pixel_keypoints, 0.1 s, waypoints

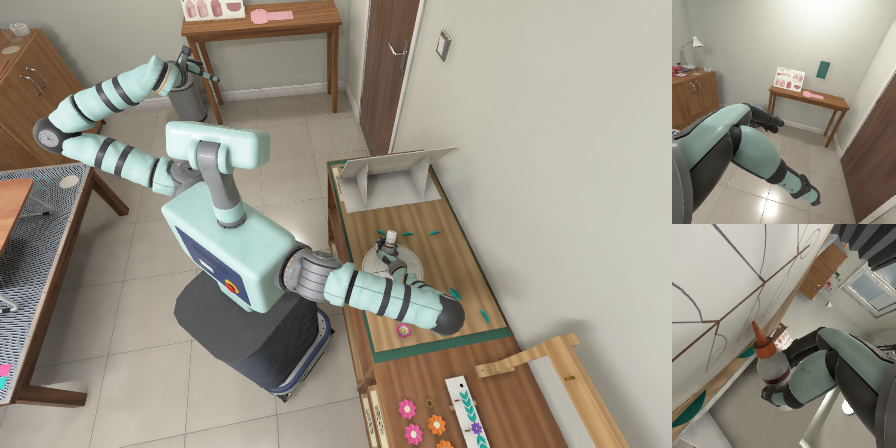R 199 70 1153, 34 -65 68, -94 -24 24, 28, tips 13 16 104, 18 56 105, 3 58 105. L -384 -455 925, 60 -14 79, 67 63 -40, 81, tips 13 10 103, 18 -89 104, 3 -89 105. Base. Camera 1065, 1 -55 -83

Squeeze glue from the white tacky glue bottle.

R536563492549529494540526491t500512498i500492498m500497499 L331256500380284500363262500 B500500500
